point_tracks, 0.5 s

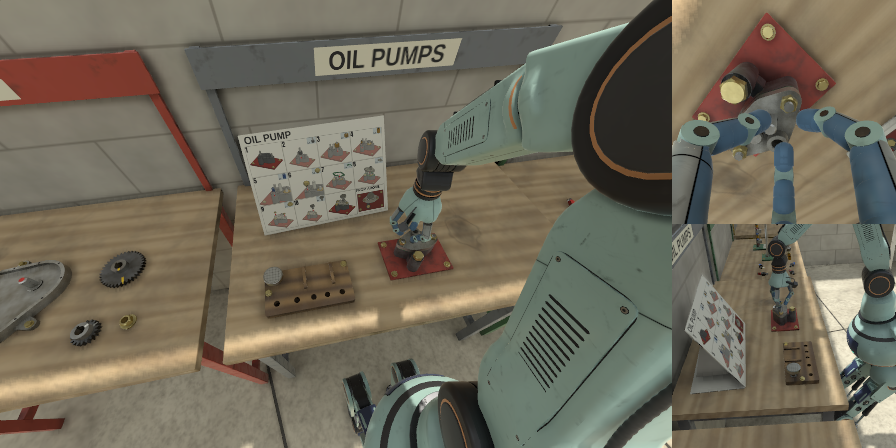R 195 20 637, 0 61 79, -39 -73 56, 26, tips 0 -21 147, 18 10 147, -19 11 146. Base. Camera 633, 0 -61 -79
0: (421.4, 199.7, 0.542)
1: (413.3, 237.4, 0.624)
2: (403.6, 224.3, 0.650)
3: (0.000, -0.021, 0.147)
4: (0.018, 0.010, 0.147)
5: (-0.019, 0.011, 0.146)
base: (0.000, 0.000, 0.000)

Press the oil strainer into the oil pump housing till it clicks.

0: (445.9, 195.5, 0.548)
1: (431.2, 233.9, 0.629)
2: (428.1, 220.0, 0.657)
4: (0.019, 0.010, 0.147)
